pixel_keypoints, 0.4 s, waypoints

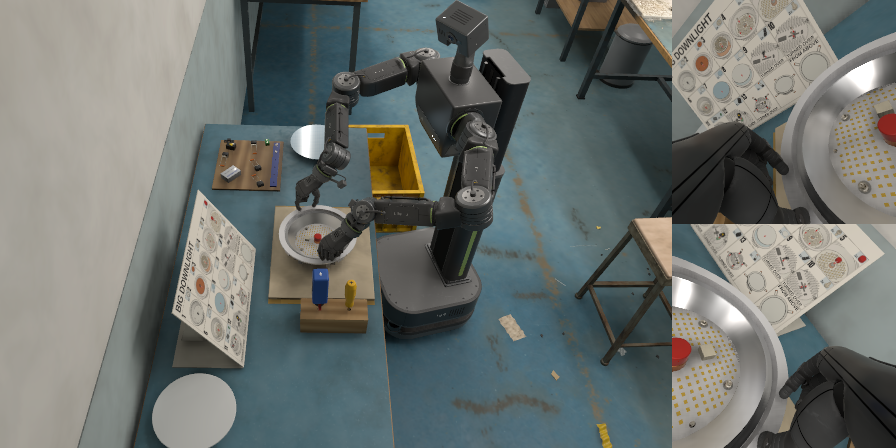R -94 -57 1841, -5 67 74, -93 23 -28, 22, tips 12 15 104, 13 63 105, 5 36 62, -9 34 55, -18 33 50. L -16 94 1706, -5 68 73, 93 -23 28, 22, tips 12 -15 104, 13 -63 105, 5 -36 62, -8 -33 55, -18 -33 50. Base. Camera 1410, 5 -68 -74

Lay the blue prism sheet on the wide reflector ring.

R470429497477467498462472496t500500500i500501500m500500500r500500498l500500500 L496503497502541498486547496t501502500i500500500m500500501r500499500l500500500 B500500500
